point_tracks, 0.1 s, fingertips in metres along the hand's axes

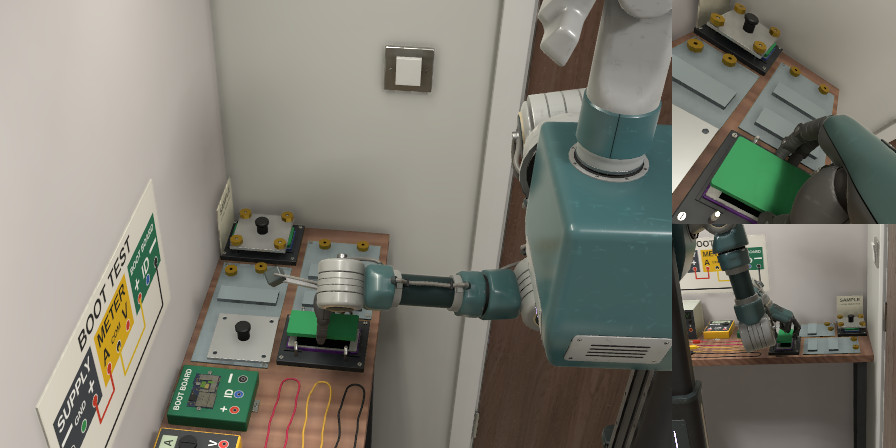R -21 169 1510, -14 75 64, 13 -63 77, 51, tips 15 13 124, 24 80 125, 6 80 125, -10 43 56, -22 42 51. Base. Camera 1108, 0 -79 -62
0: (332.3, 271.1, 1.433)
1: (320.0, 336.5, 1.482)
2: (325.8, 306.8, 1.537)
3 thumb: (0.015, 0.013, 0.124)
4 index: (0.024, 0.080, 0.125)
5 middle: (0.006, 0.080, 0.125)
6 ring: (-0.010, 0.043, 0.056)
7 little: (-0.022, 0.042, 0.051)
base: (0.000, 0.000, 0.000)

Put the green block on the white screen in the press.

0: (333.3, 277.6, 1.440)
1: (321.8, 339.4, 1.496)
2: (326.3, 315.9, 1.539)
3 thumb: (0.015, 0.022, 0.123)
4 index: (0.024, 0.075, 0.125)
5 middle: (0.006, 0.076, 0.124)
6 ring: (-0.010, 0.042, 0.056)
